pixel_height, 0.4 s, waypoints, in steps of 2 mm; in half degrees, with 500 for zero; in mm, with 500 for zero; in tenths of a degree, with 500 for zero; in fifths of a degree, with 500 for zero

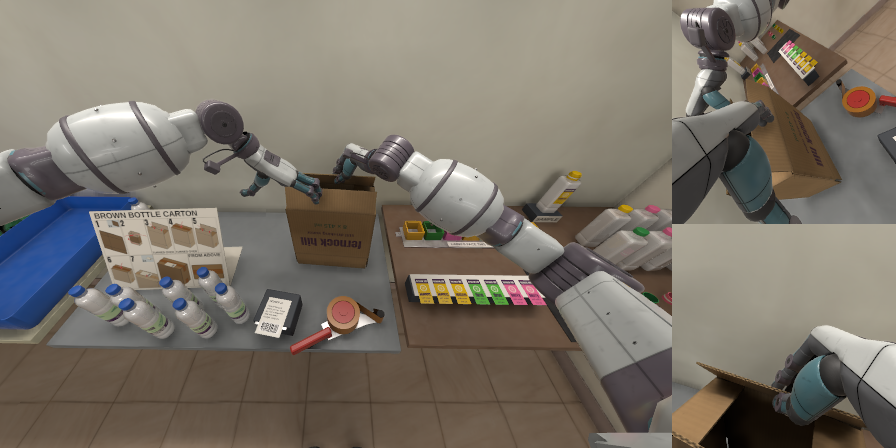R 9 426 640, -48 85 21, 2 -23 97, 0, tips 22 43 152, 33 63 155, 10 65 154. L -160 423 513, -13 97 20, -99 -12 -2, 119, tips 21 44 130, 30 -159 131, 12 -161 131. Base. Head 0 46. Camera 1532, 0 72 70, 100 0 0

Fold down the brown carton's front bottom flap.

R337177549498500500499t500513496i498492497m499492497 L284202537486497502500t501500500i501501501m493502501 B500500500 E501500
